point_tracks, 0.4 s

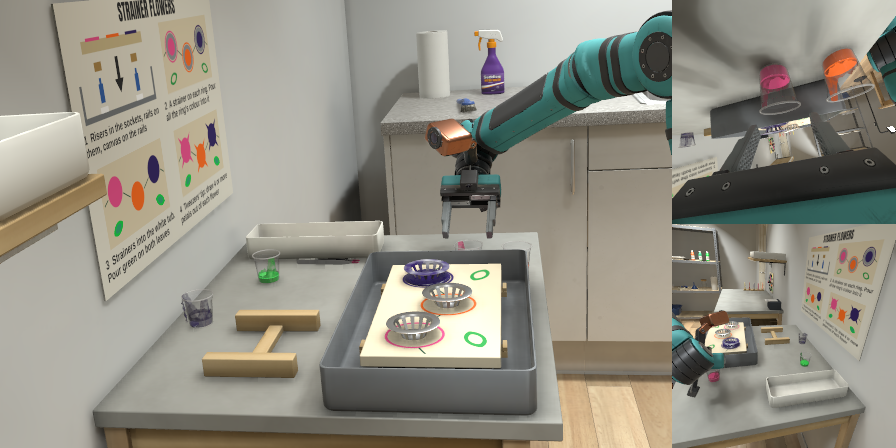R 245 12 1514, -17 78 -60, 96 -1 -27, 70. Camera 550, -8 -95 -29
0: (470.8, 181.3, 1.587)
1: (442.4, 229.6, 1.527)
2: (490.9, 229.4, 1.502)

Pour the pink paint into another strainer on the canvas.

0: (470.8, 183.1, 1.588)
1: (442.8, 231.5, 1.527)
2: (491.2, 231.3, 1.503)
